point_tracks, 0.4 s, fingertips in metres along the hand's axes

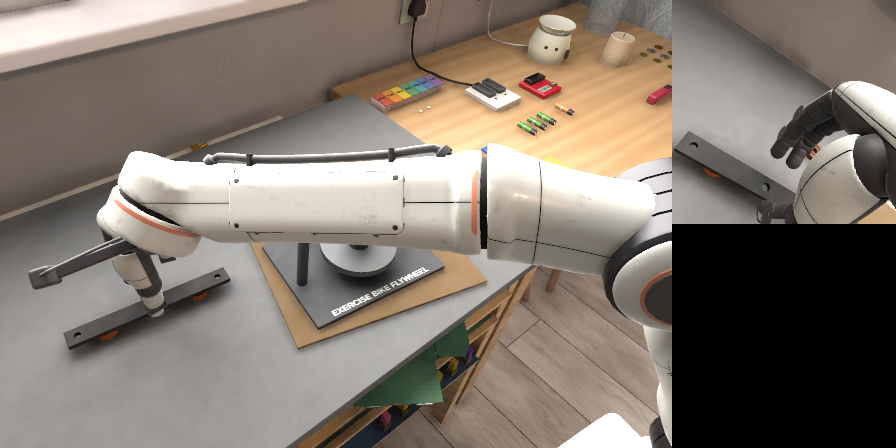R -264 88 707, -8 71 70, -53 -62 57, 50, tips 21 30 176, 34 102 178, 9 102 178, -14 57 94, -31 56 85. Base. Camera 641, 7 -71 -70
0: (126.6, 225.3, 0.623)
1: (153.0, 304.4, 0.686)
2: (136.9, 269.3, 0.727)
3 thumb: (0.021, 0.030, 0.176)
4 index: (0.034, 0.102, 0.178)
5 middle: (0.009, 0.102, 0.178)
6 ring: (-0.014, 0.057, 0.094)
7 little: (-0.031, 0.056, 0.085)
base: (0.000, 0.000, 0.000)

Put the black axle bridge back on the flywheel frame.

0: (131.8, 240.5, 0.644)
1: (155.7, 312.2, 0.712)
2: (142.4, 284.7, 0.744)
3 thumb: (0.021, 0.037, 0.176)
4 index: (0.034, 0.093, 0.178)
5 middle: (0.009, 0.093, 0.178)
6 ring: (-0.014, 0.056, 0.094)
7 little: (-0.030, 0.055, 0.084)
